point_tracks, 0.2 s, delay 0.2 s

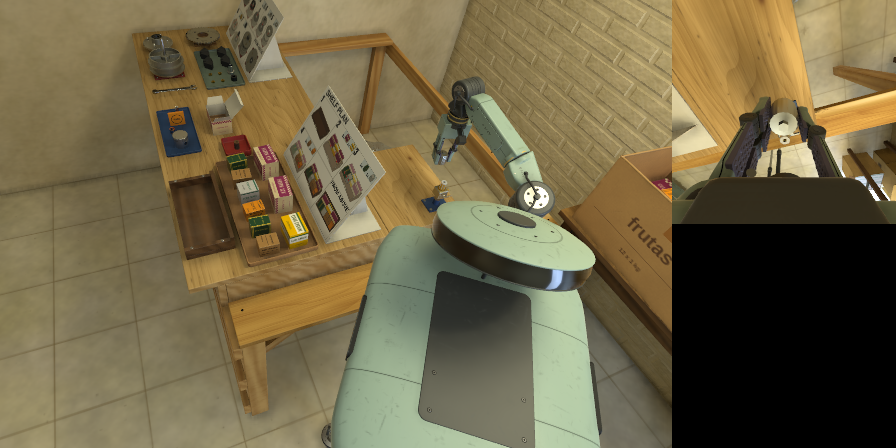R 348 -221 1396, -10 63 77, 99 0 13, 33. Base. Camera 1048, 10 -63 -77
0: (453.3, 125.5, 1.304)
1: (434.0, 155.0, 1.393)
2: (449.5, 155.3, 1.400)
base: (0.000, 0.000, 0.000)

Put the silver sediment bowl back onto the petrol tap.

0: (460.5, 138.6, 1.260)
1: (441.3, 168.7, 1.348)
2: (454.6, 168.1, 1.357)
